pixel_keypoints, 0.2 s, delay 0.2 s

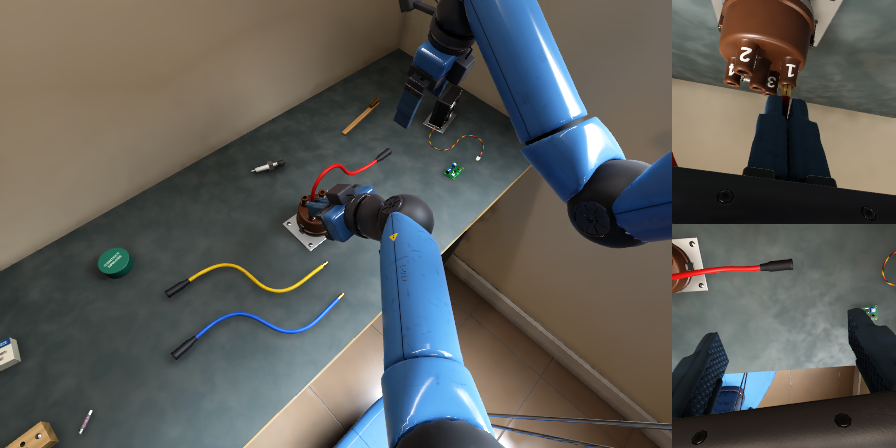R 145 -211 658, -14 44 89, 63 -65 42, 94. L -34 -30 695, -57 -12 81, -71 57 -42, 6. Camera 676, 7 -54 -84

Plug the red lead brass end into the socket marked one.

R609229502564344501599293501 L519495530476488528484479524
